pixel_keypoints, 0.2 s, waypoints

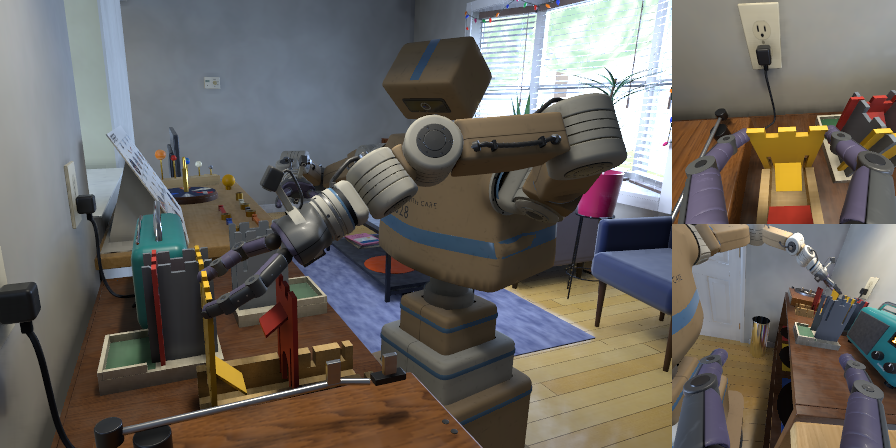R -69 -42 1152, 29 45 -84, -93 -8 -36, 126, tips 0 -74 146, 0 74 147. L -141 75 537, -83 53 -15, -32 -24 92, 84, tips 0 54 146, 0 -46 147. Base. Camera 372, 0 -97 -25

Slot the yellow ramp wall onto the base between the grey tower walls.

R460444500 L465472490373538478379576502t500484500i500523497 B500500500
